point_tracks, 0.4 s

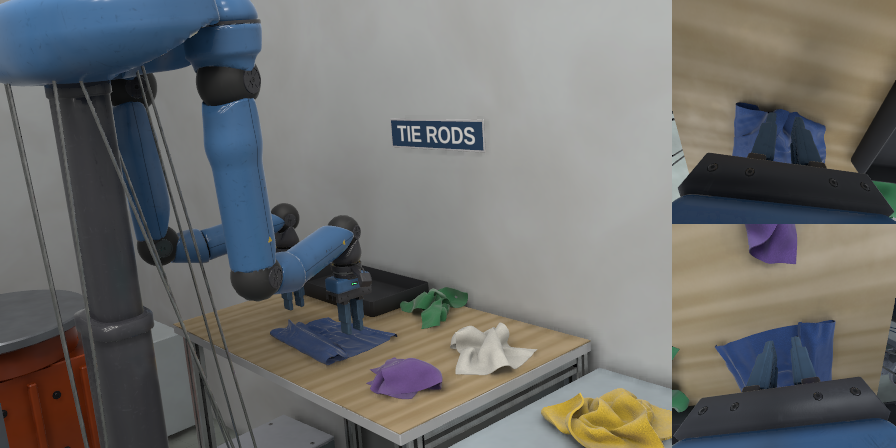R 37 234 1789, 10 97 22, -80 21 -57, 23. L -107 202 1996, 10 97 22, 80 -21 57, 23. Base. Camera 1544, -9 -97 -22
0: (346.4, 275.1, 1.762)
1: (358.5, 322.7, 1.801)
2: (343.8, 327.9, 1.776)
10: (287.9, 256.9, 1.970)
11: (300.0, 299.8, 2.008)
12: (286.0, 304.3, 1.984)
base: (0.000, 0.000, 0.000)

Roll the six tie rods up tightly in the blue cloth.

0: (364.2, 265.5, 1.816)
1: (376.2, 311.8, 1.854)
2: (361.2, 317.0, 1.828)
10: (307.7, 252.9, 1.978)
11: (320.1, 295.7, 2.017)
12: (305.1, 300.5, 1.990)
